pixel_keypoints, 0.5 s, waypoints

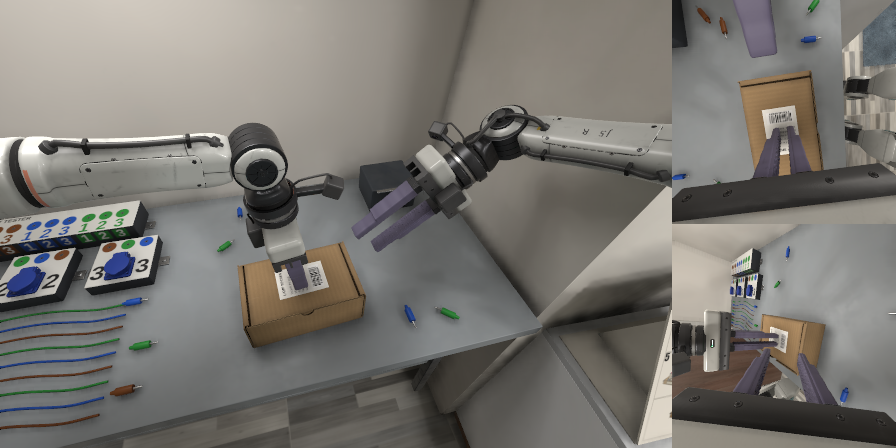R 59 22 527, -74 60 30, 61 41 68, 50. L -66 95 546, 10 67 74, 29 69 -66, 14. Base. Camera 551, 0 -70 -72

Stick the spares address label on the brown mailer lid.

R591451499522504498545529504 L461504503476583499471558505 B500500500
